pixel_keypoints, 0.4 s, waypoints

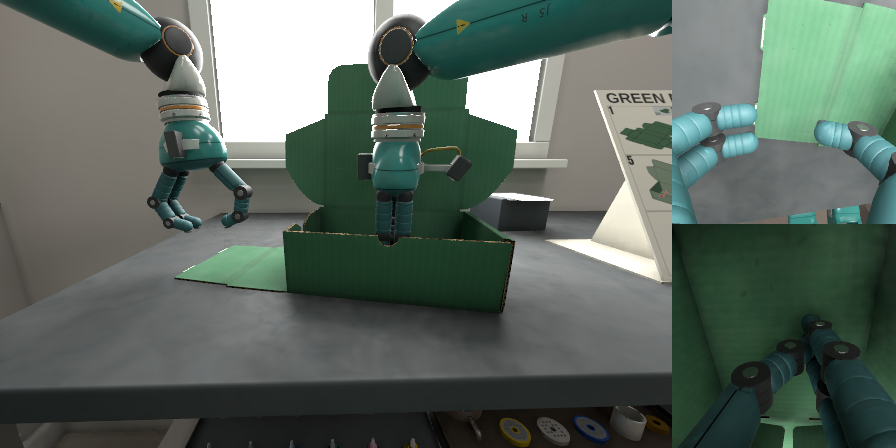R 75 41 359, 2 95 31, -20 31 -93, 0, tips 0 20 141, 12 22 158, -12 22 158. L -185 7 389, 11 97 21, 99 -9 -10, 39, tips 0 30 130, 12 -26 130, -12 -26 130. Base. Camera 154, 0 -97 -23

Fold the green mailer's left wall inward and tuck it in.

R558423511554549515554559516t500517484i500473494m500491499 L360396531395516524357519535t500498499i500498501m500498500 B500500500
